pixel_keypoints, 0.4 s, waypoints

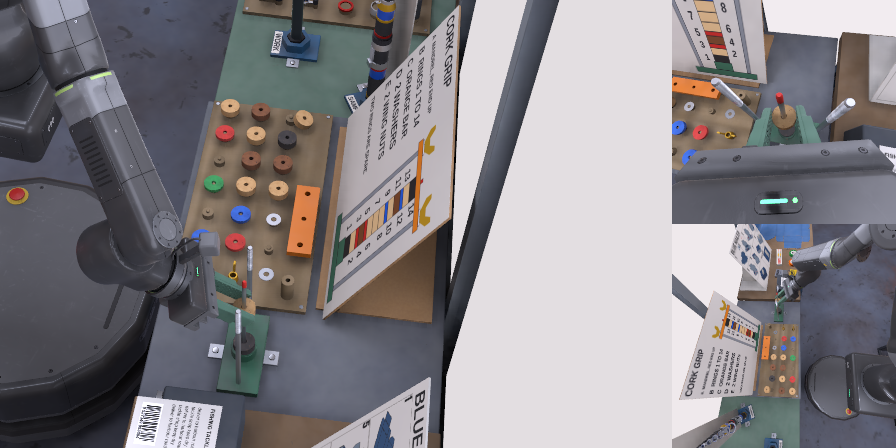R -130 113 1515, 65 36 67, 16 79 -59, 30. Base. Camera 1402, 7 -61 -79

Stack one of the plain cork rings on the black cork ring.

R344623541403635541408691537 B500500500
